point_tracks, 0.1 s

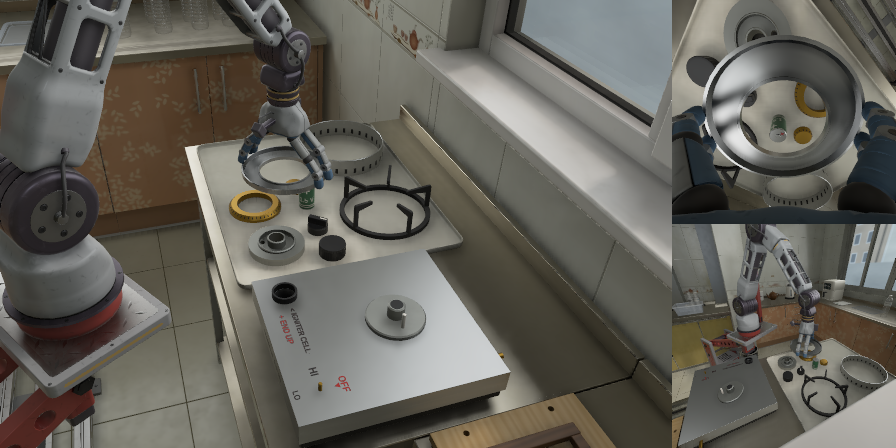R -102 -108 1240, -3 80 60, -87 -31 37, 126, tips 18 -88 137, 18 88 137, -18 89 137, -18 -88 137. Base. Camera 775, 3 -81 -59
0: (282.5, 113.7, 1.168)
1: (315.4, 178.9, 1.213)
2: (253.4, 158.3, 1.267)
3: (0.018, -0.088, 0.137)
4: (0.018, 0.088, 0.137)
5: (-0.018, 0.089, 0.137)
6: (-0.018, -0.088, 0.137)
base: (0.000, 0.000, 0.000)

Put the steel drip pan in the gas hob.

0: (297.0, 123.6, 1.120)
1: (330.9, 191.2, 1.163)
2: (265.7, 169.6, 1.218)
3: (0.018, -0.072, 0.144)
4: (0.018, 0.061, 0.148)
5: (-0.018, 0.067, 0.146)
6: (-0.018, -0.061, 0.147)
